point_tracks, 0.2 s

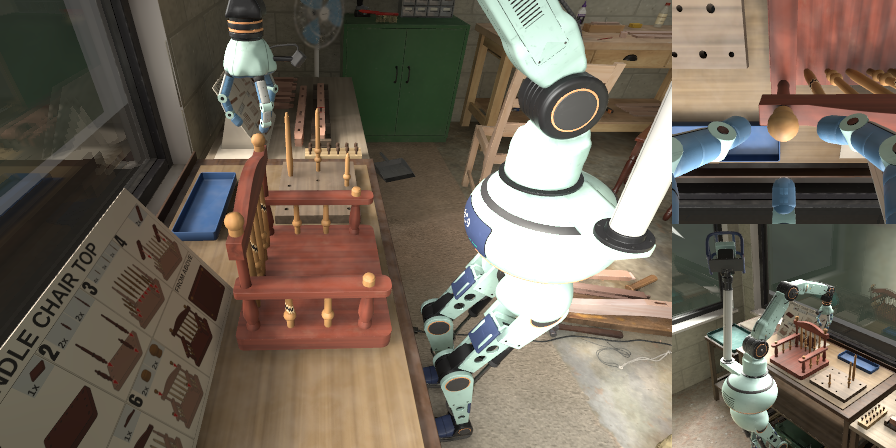R -160 -210 757, -2 79 61, -47 53 -71, 54, tips 0 -35 146, 30 17 147, -30 17 147. Base. Camera 633, 1 -79 -61
0: (248.1, 54.1, 0.684)
1: (266.3, 112.1, 0.783)
2: (243.4, 124.3, 0.731)
3: (0.000, -0.035, 0.146)
4: (0.030, 0.017, 0.147)
5: (-0.030, 0.017, 0.147)
base: (0.000, 0.000, 0.000)

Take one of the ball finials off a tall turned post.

0: (248.2, 54.5, 0.685)
1: (266.1, 112.6, 0.783)
2: (243.8, 124.5, 0.732)
3: (0.000, -0.032, 0.146)
4: (0.028, 0.016, 0.147)
5: (-0.028, 0.016, 0.147)
